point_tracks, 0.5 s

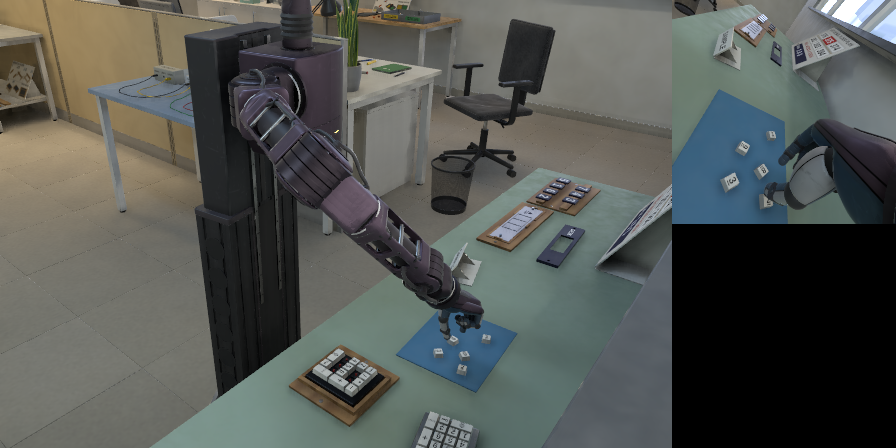R 224 201 1043, 2 88 48, 87 -25 42, 13, tips 13 21 105, 13 58 105, 5 37 62, -8 34 55, -18 33 50. Base. Camera 1502, 1 -88 -47
0: (460.1, 276.6, 0.985)
1: (447.5, 332.7, 1.036)
2: (461.4, 326.8, 1.050)
3: (0.013, 0.021, 0.105)
4: (0.013, 0.058, 0.105)
5: (0.005, 0.037, 0.062)
6: (-0.008, 0.034, 0.055)
7: (-0.018, 0.033, 0.050)
base: (0.000, 0.000, 0.000)

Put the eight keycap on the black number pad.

0: (469.7, 281.1, 0.998)
1: (456.1, 335.2, 1.051)
2: (472.4, 331.9, 1.059)
4: (0.012, 0.058, 0.105)
6: (-0.008, 0.033, 0.055)
